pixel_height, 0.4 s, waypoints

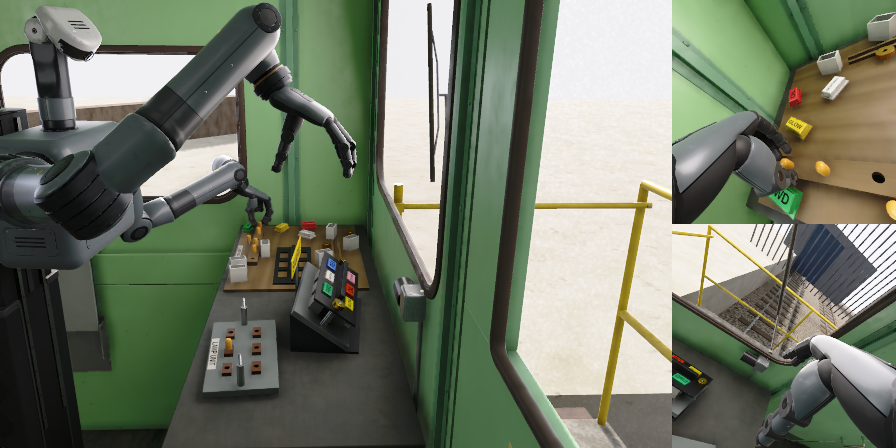R -37 210 947, 0 100 0, 100 0 -6, 96, tips 17 -13 122, 29 106 123, 6 107 125, -18 107 121. L -248 595 1820, 1 100 0, -77 1 -64, 23, tips 17 -27 123, 25 -67 124, 6 -66 124, -13 -40 67. Base. Camera 639, 0 31 95, 100 -1 0

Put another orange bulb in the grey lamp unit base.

R311165429 L259221045500500500491t500495500i500505500m500506500r500500500 B500500500
